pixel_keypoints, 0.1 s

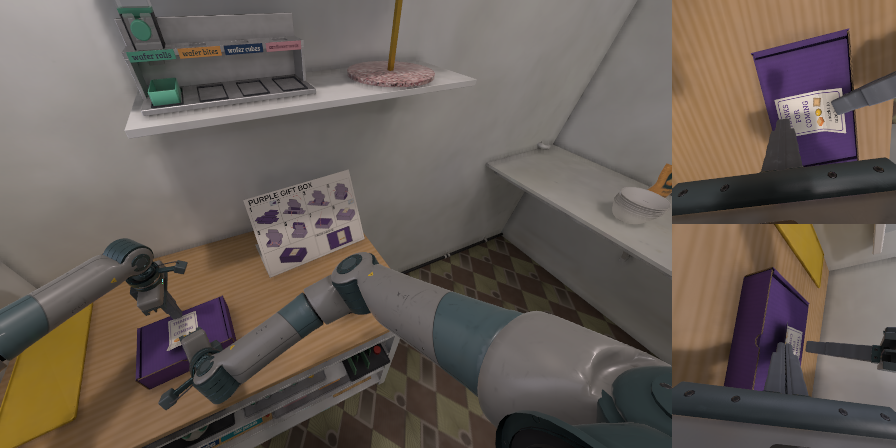R -402 319 718, -66 6 75, -28 -95 -16, 0. L -462 259 770, -1 72 69, 40 64 -66, 0. Base. Camera 819, 0 -74 -67

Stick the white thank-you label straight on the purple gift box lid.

R363695500353677499351671501 L328604522345641520345632519 B500500500
